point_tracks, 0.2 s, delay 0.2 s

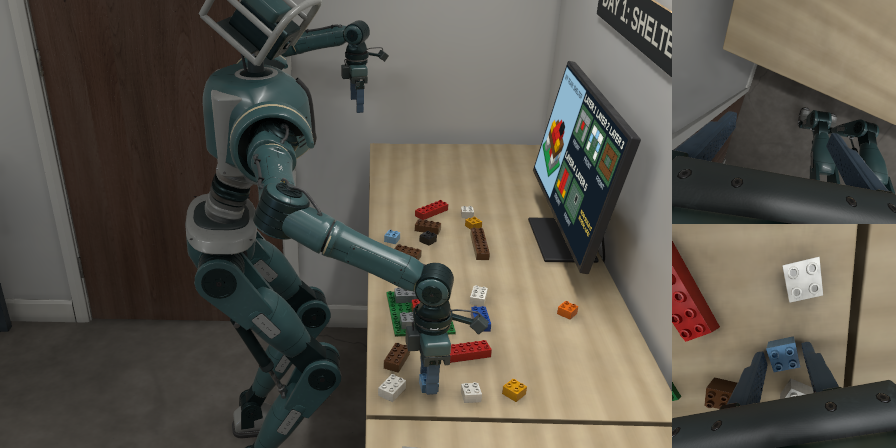R 174 289 1388, 1 88 47, 9 47 -88, 44. L 63 -368 2235, 2 88 48, 13 47 -87, 110. Base. Camera 934, -1 -88 -47
0: (431.0, 325.0, 1.332)
1: (424.6, 366.5, 1.416)
2: (431.3, 388.6, 1.360)
10: (355.9, 61.8, 2.178)
11: (359.3, 108.1, 2.178)
12: (352.8, 94.1, 2.291)
base: (0.000, 0.000, 0.000)

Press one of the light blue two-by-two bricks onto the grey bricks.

0: (431.1, 325.1, 1.332)
1: (426.8, 373.4, 1.399)
2: (429.3, 381.6, 1.378)
10: (355.8, 61.9, 2.178)
11: (359.3, 108.1, 2.178)
12: (352.7, 94.1, 2.291)
